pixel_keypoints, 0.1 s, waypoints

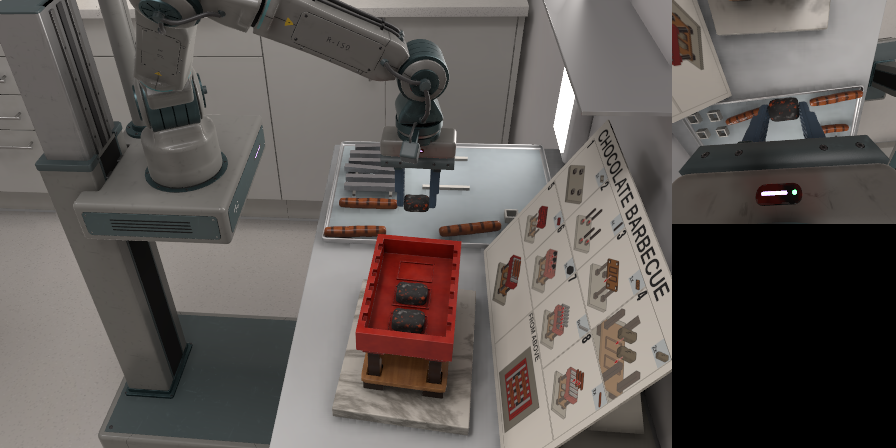R 130 -42 1048, 5 77 63, -99 -6 15, 40. Base. Camera 1637, -5 -77 -63

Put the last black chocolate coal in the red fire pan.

R582363416587467426573466420 B500500500
